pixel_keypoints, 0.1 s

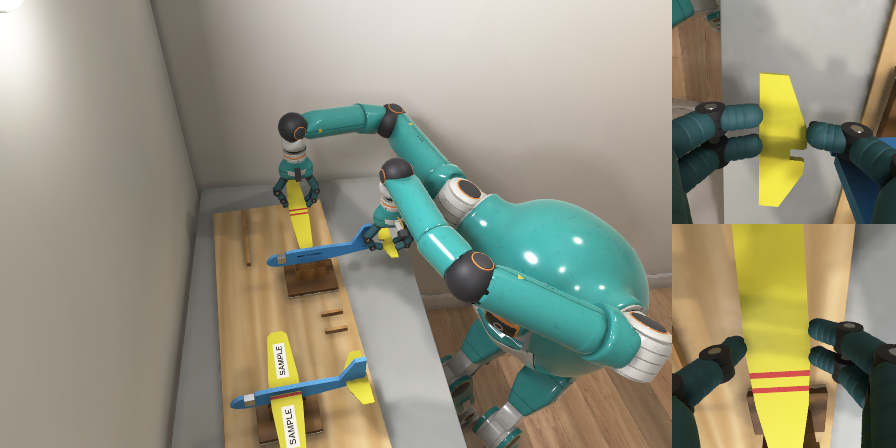R -104 -63 1359, 1 74 68, 98 -14 14, 44, tips 0 -36 146, 12 25 146, -12 26 147. L 132 59 1243, 0 72 69, -98 14 -15, 28, tips 0 23 129, 12 -21 130, -12 -22 130. Base. Camera 1022, 1 -72 -70

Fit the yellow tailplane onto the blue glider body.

R459412500453466501470463499t500506499i500497499m500496499 L553480502543535502555531501t500495498i500504498m500504498 B500500500
